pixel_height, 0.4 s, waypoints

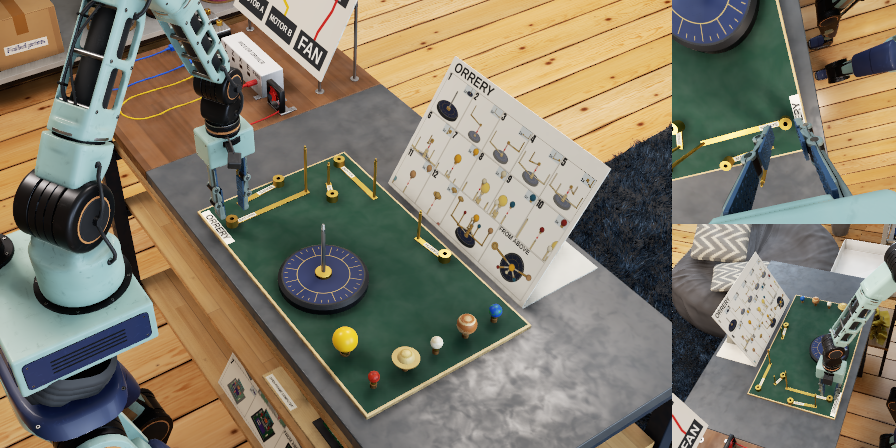R -199 1177 1338, 1 100 0, -83 1 -56, 38. Base. Camera 1242, 0 68 74, 100 -1 0

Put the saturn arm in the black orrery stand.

R231214034500500500500 B500500500
